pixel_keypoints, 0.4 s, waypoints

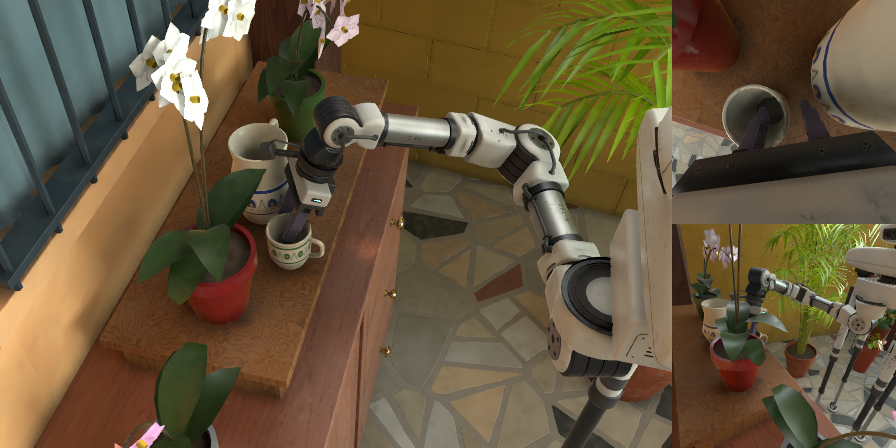R -86 0 1231, -39 72 58, -23 -68 69, 44. Camera 1972, 0 -68 -73

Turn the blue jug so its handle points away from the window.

R489379471465478472457442473
